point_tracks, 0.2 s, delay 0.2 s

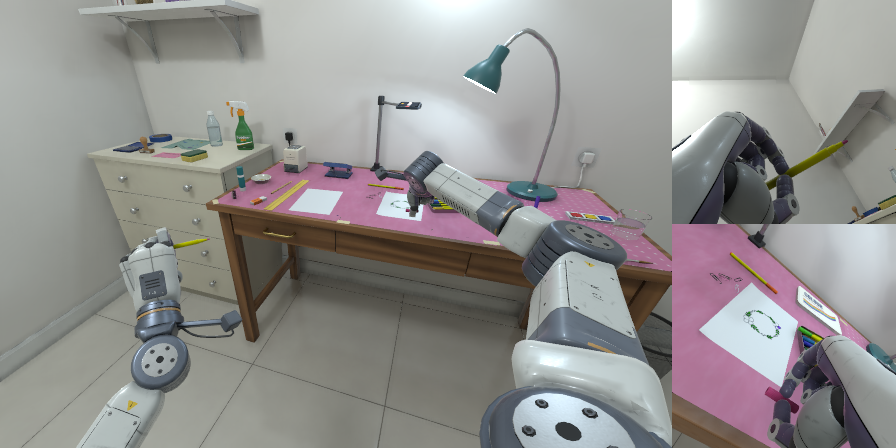R 229 -33 861, 6 78 63, 30 -61 73, 0, tips 18 36 106, 19 54 108, 7 45 63, -10 43 56, -22 42 51. L -320 40 553, -39 -33 86, 7 92 39, 0, tips 18 -37 106, 19 -52 108, 7 -45 63, -10 -43 56, -22 -42 51. Base. Head -43 29. Camera 441, 0 -88 -48
0: (417.0, 176.3, 0.786)
1: (411.9, 213.7, 0.854)
2: (412.6, 209.8, 0.868)
3: (0.018, 0.036, 0.106)
4: (0.019, 0.054, 0.108)
5: (0.007, 0.045, 0.063)
6: (-0.010, 0.043, 0.056)
7: (-0.022, 0.042, 0.051)
10: (159.2, 274.7, 0.450)
11: (168.9, 248.7, 0.557)
12: (165.9, 239.4, 0.549)
13: (0.018, -0.037, 0.106)
14: (0.019, -0.052, 0.108)
15: (0.007, -0.045, 0.063)
16: (-0.010, -0.043, 0.056)
17: (-0.022, -0.042, 0.051)
base: (0.000, 0.000, 0.000)
head: (-0.747, 0.501)

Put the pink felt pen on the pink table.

0: (415.4, 186.1, 0.850)
1: (410.3, 223.5, 0.900)
2: (410.8, 220.5, 0.917)
3: (0.019, 0.049, 0.101)
4: (0.023, 0.038, 0.094)
5: (0.007, 0.045, 0.064)
6: (-0.011, 0.043, 0.056)
7: (-0.021, 0.042, 0.051)
10: (158.9, 274.8, 0.451)
11: (168.8, 248.9, 0.557)
12: (165.8, 239.5, 0.550)
13: (0.021, -0.058, 0.092)
14: (0.024, -0.031, 0.090)
15: (0.007, -0.045, 0.062)
16: (-0.011, -0.042, 0.057)
head: (-0.745, 0.501)
